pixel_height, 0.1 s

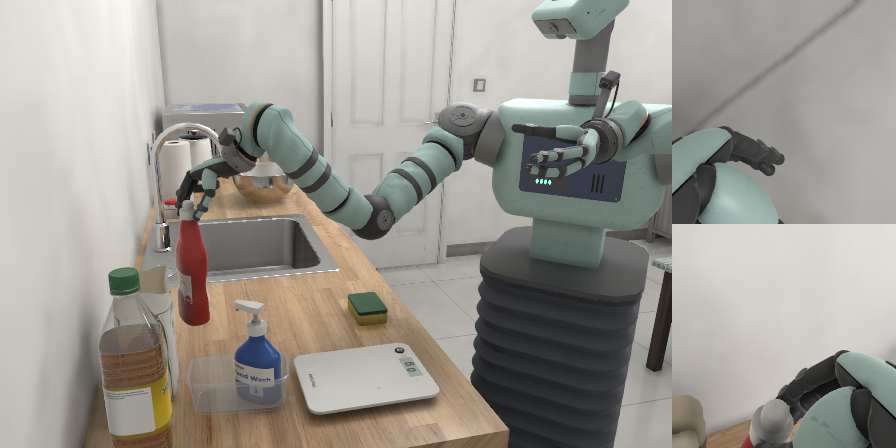R -252 265 902, -30 86 -40, -80 0 60, 23, tips 12 22 104, 18 58 105, 3 57 105. L 258 117 727, -100 -7 3, 5 -31 95, 81, tips 13 10 103, 18 -89 104, 3 -89 105. Camera 543, 0 30 95, 100 0 0

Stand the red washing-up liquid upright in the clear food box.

R193212285500483500485t503523492i499485495m501493498 L527143426500500500500
